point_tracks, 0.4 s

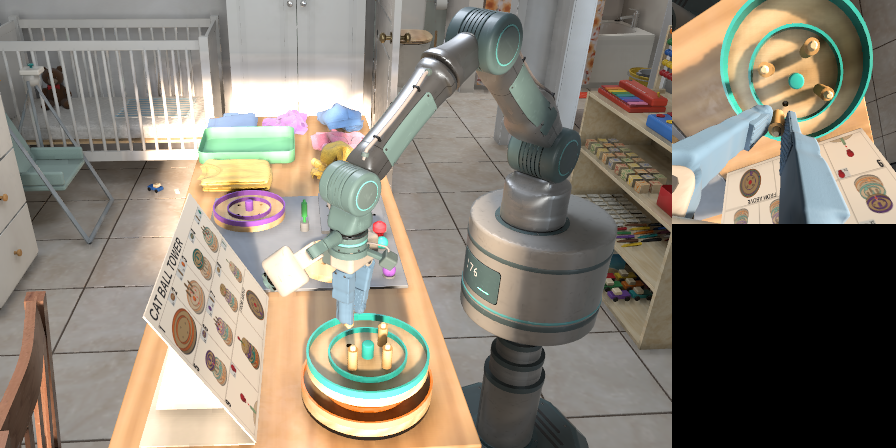R 19 161 1132, -1 88 48, -61 37 -70, 16. Base. Camera 823, 1 -88 -47
0: (347.3, 255.9, 1.075)
1: (351.8, 308.9, 1.145)
2: (339.7, 318.5, 1.120)
base: (0.000, 0.000, 0.000)

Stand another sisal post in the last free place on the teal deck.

0: (347.2, 272.9, 1.079)
1: (350.6, 325.8, 1.146)
2: (340.0, 334.3, 1.124)
